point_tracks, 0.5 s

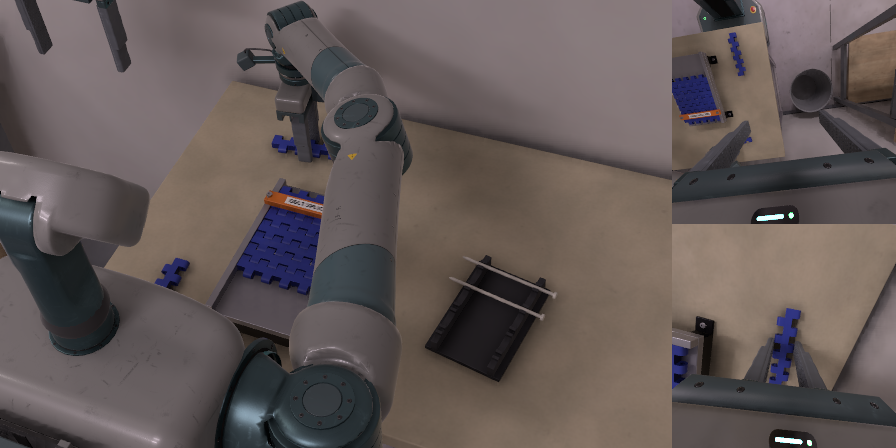R -48 -137 1695, 8 64 76, 25 -75 61, 36. L -377 -256 1437, 8 64 76, -92 -24 30, 128. Base. Camera 1215, -8 -64 -76
0: (300.7, 93.7, 1.603)
1: (303.5, 156.1, 1.678)
2: (312.2, 133.5, 1.712)
10: (57.8, -15.8, 1.346)
11: (40.3, 41.8, 1.459)
12: (124.3, 60.8, 1.415)
base: (0.000, 0.000, 0.000)

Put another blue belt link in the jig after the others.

0: (299.1, 81.6, 1.582)
1: (302.7, 143.2, 1.660)
2: (310.0, 124.6, 1.688)
10: (58.0, -15.8, 1.345)
11: (40.3, 41.8, 1.459)
12: (124.4, 60.9, 1.415)
